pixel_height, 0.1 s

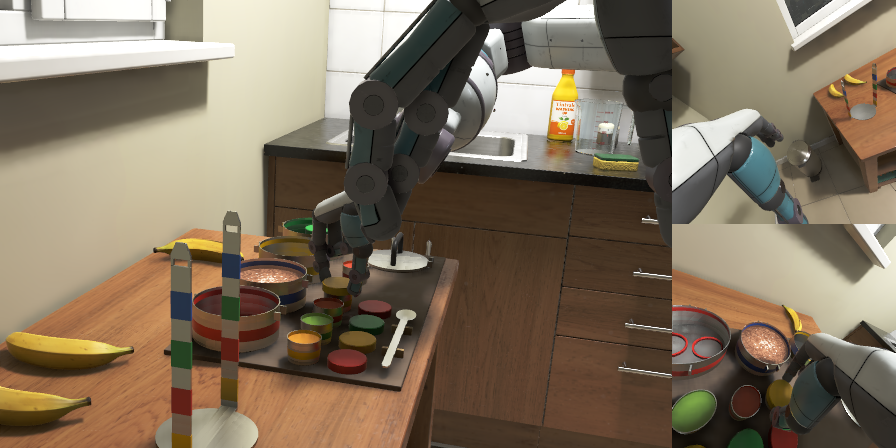R 24 385 1102, 0 100 0, -66 0 75, 28, tips 21 24 153, 22 90 154, 9 55 79. L 99 83 355, 0 100 0, 99 0 -10, 119, tips 22 14 152, 30 -130 154, 6 -130 154. Base. Camera 447, 1 26 96, 100 -5 0

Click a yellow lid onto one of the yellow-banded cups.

R338281054500500500485t502517497i502487498m500500500 L532205364 B500500500
